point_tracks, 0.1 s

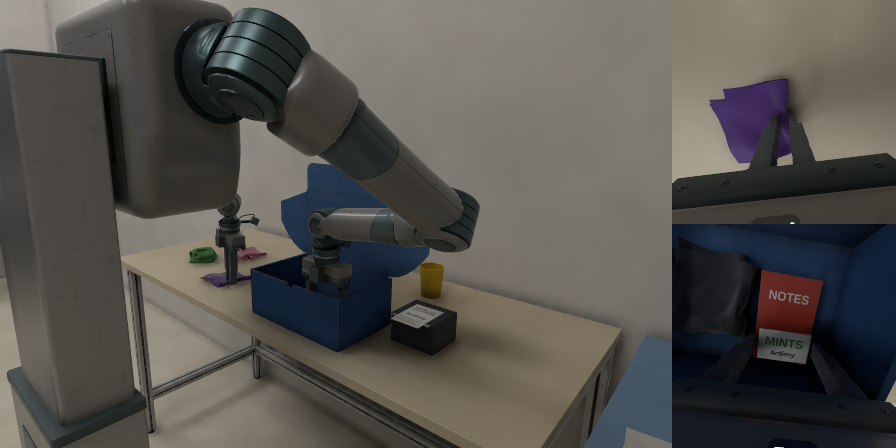R -24 250 1119, 0 97 23, 73 16 -67, 91. L -347 184 1479, -4 96 27, 60 24 -76, 16. Base. Camera 528, 0 -97 -23
0: (325.6, 277.4, 1.092)
1: (310.3, 316.0, 1.156)
2: (342.0, 329.6, 1.082)
10: (229.5, 244.2, 1.447)
11: (232.9, 280.3, 1.466)
12: (228.2, 276.6, 1.493)
base: (0.000, 0.000, 0.000)

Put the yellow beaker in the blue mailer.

0: (325.5, 277.4, 1.092)
1: (310.3, 316.0, 1.156)
2: (341.9, 329.6, 1.082)
10: (228.8, 244.8, 1.449)
11: (232.0, 280.6, 1.470)
12: (227.9, 277.3, 1.494)
